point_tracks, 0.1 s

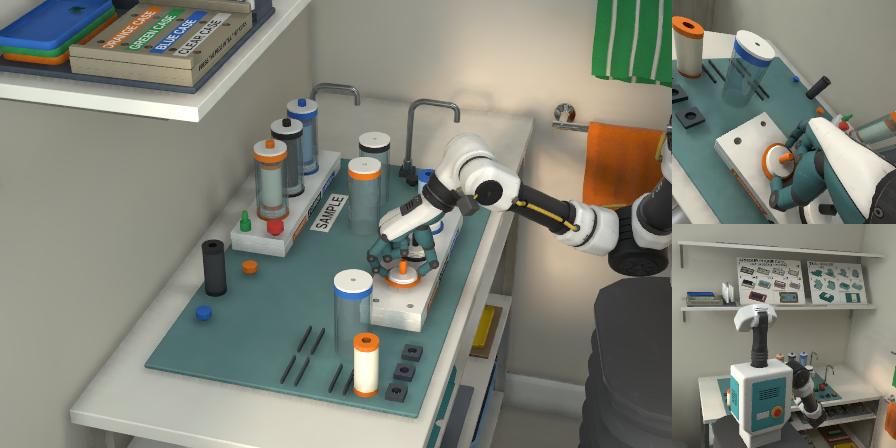R 109 82 1838, 0 88 48, -100 4 -6, 32, tips 16 15 114, 15 78 115, 7 45 63, -10 43 56, -22 42 51. Base. Camera 1889, -1 -86 -51
0: (403.2, 208.4, 1.780)
1: (417.0, 272.4, 1.839)
2: (385.7, 273.6, 1.836)
3: (0.016, 0.015, 0.114)
4: (0.015, 0.078, 0.115)
5: (0.007, 0.045, 0.063)
6: (-0.010, 0.043, 0.056)
7: (-0.022, 0.042, 0.051)
base: (0.000, 0.000, 0.000)

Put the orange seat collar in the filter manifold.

0: (403.2, 211.4, 1.783)
1: (412.5, 275.3, 1.842)
2: (390.3, 276.2, 1.840)
3: (0.017, 0.035, 0.109)
4: (0.018, 0.059, 0.108)
7: (-0.021, 0.041, 0.051)
